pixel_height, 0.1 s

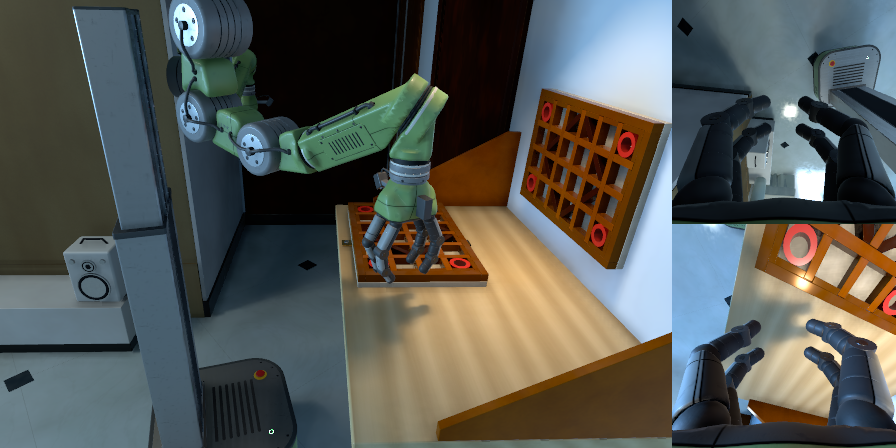R 112 363 614, 0 100 -1, 89 0 45, 50, tips 19 -33 147, 18 33 147, -18 33 147, -18 -33 147. L -308 388 1557, 1 100 0, 11 0 -99, 30, tips 18 23 147, 18 -23 147, -18 -23 147, -18 23 147. Base. Camera 445, 1 43 90, 100 -1 0

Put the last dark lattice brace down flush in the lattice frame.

done
